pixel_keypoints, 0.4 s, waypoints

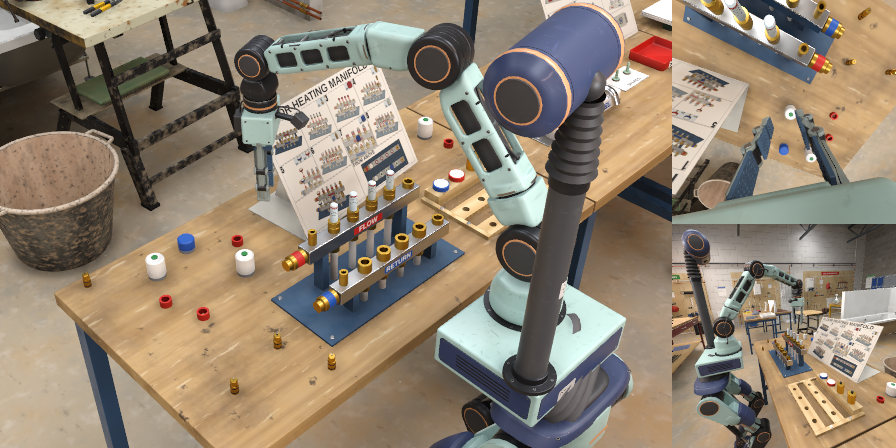R -142 -81 1747, 0 79 62, -10 61 -78, 41. Base. Camera 1253, 0 -78 -62

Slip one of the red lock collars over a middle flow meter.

R410395548409455544419478547 B500500500
